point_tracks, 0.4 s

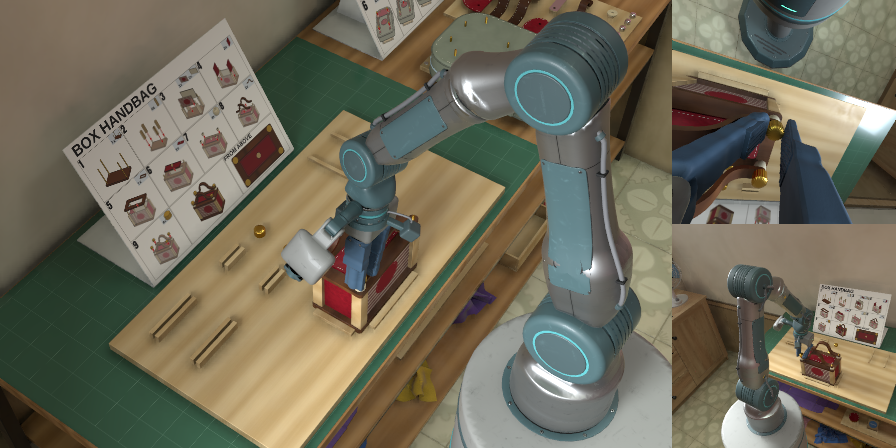R 33 87 1548, -8 74 67, -57 51 -64, 20. Camera 1404, 0 -65 -76
0: (363.8, 222.0, 1.468)
1: (362.8, 271.0, 1.561)
2: (348.9, 285.0, 1.535)

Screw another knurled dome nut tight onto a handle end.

0: (367.0, 225.6, 1.464)
1: (359.2, 273.9, 1.556)
2: (346.9, 272.9, 1.553)
